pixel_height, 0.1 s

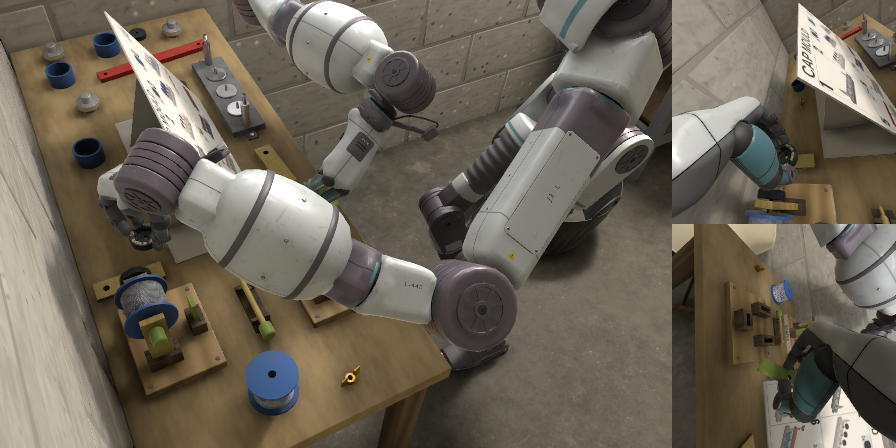R -13 829 773, -57 80 20, -35 -1 -94, 8, tips 24 37 133, 27 76 135, 9 55 79. L -275 780 635, 0 100 0, 77 0 -64, 41, tips 22 -26 153, 30 -87 155, 6 -87 154. Base. Camera 933, 3 76 64, 100 -3 0

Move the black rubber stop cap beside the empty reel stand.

R319194117506480521492t500505498i501493497m500500500 L170235175500485499485t501489498i500509498m500504499
